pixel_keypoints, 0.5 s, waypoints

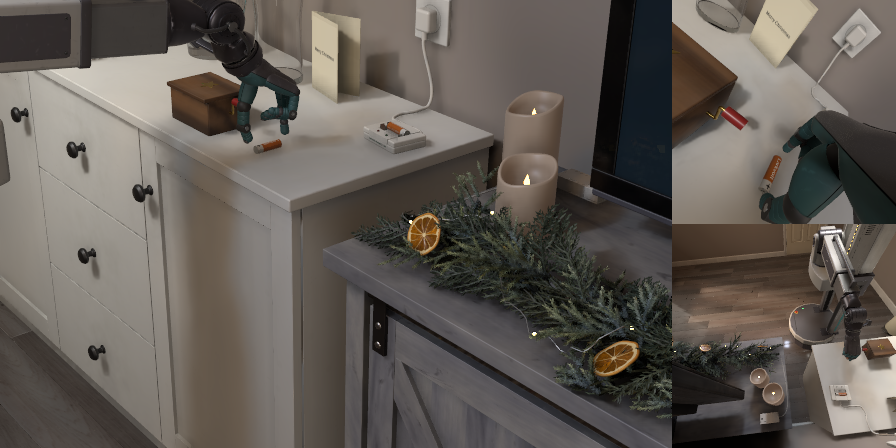R -113 -152 1832, -6 91 40, 78 -21 59, 34, tips 15 11 122, 15 84 123, 6 36 86, -9 31 78, -18 32 70. Camera 698, 1 -90 -44

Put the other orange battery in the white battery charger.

R433269504416379503445370504t500500500i500501500m500500500r500500500l500500500
